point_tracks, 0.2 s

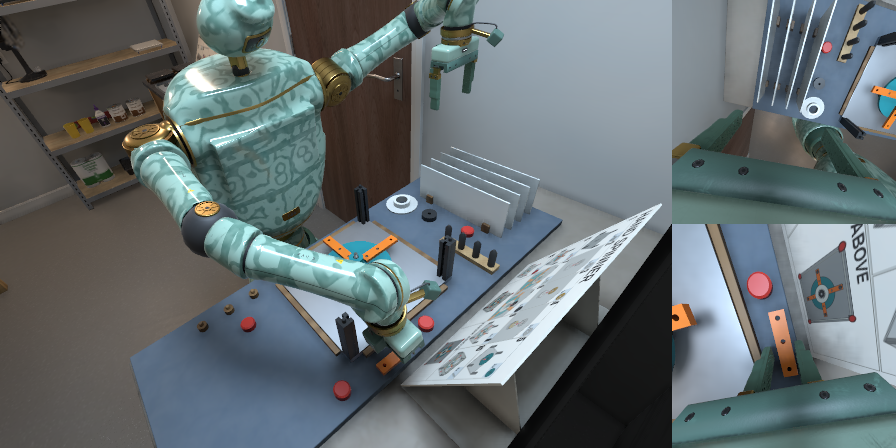R 115 232 639, 27 66 70, 58 47 -66, 30. L 282 -313 836, 13 75 65, -78 48 -40, 110. Base. Camera 1452, -13 -75 -65
0: (386.1, 317.5, 0.555)
1: (387.3, 338.1, 0.656)
2: (406.1, 357.3, 0.623)
10: (455.0, 41.2, 0.758)
11: (432.7, 104.1, 0.810)
12: (466.8, 86.3, 0.862)
base: (0.000, 0.000, 0.000)

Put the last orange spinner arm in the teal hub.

0: (386.0, 321.5, 0.563)
1: (387.7, 341.5, 0.663)
2: (406.3, 360.5, 0.630)
